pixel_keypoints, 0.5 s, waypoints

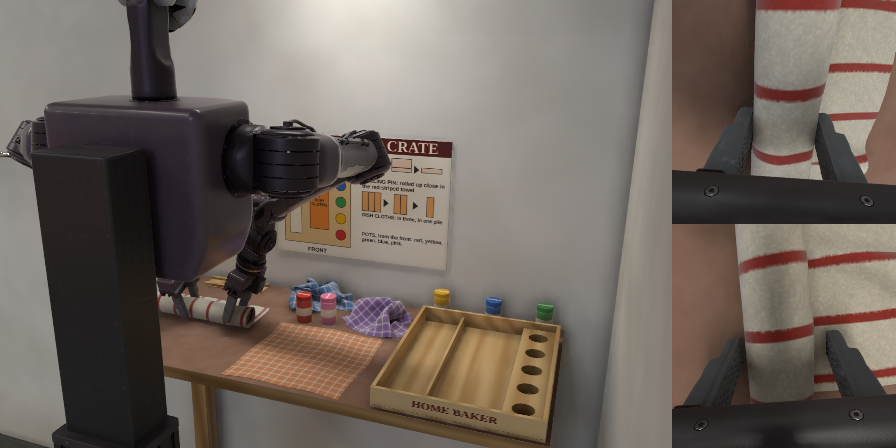R -243 210 1564, -32 87 38, 37 -26 89, 63. L -362 200 1604, 13 81 57, 36 -57 74, 45. Base. Camera 672, 0 -96 -28

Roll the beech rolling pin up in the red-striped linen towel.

R413565504 L353548528361610506349623503
